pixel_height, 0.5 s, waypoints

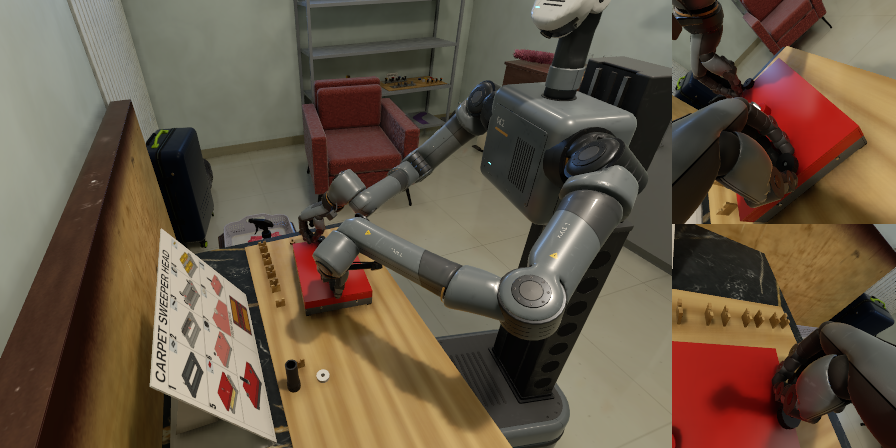R -86 671 920, 0 100 0, -90 0 43, 0, tips 19 48 119, 24 57 123, 6 49 120, -14 43 57. L -14 672 706, -1 100 0, 13 0 -99, 14, tips 15 -34 123, 25 -66 124, 6 -63 125, -14 -43 56. Base. Camera 748, -2 56 83, 100 3 0

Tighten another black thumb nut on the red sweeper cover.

R313239077500500500500t498495505i500496501m500509505r500498510 L337288076500501499486t498474489i499512497m500514494r500501500 B500500500
